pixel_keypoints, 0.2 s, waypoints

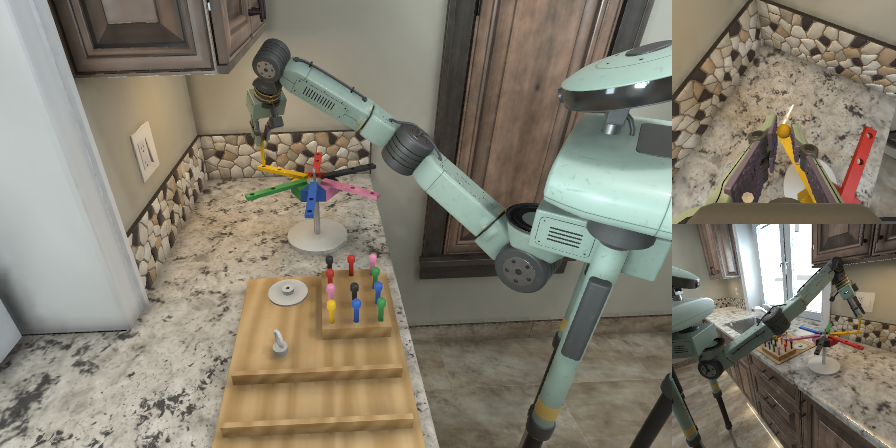R -199 -238 1117, -24 48 84, 88 -26 40, 17. Base. Camera 654, -2 -85 -52

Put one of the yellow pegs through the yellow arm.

R430320501421369502431366499 B500500500
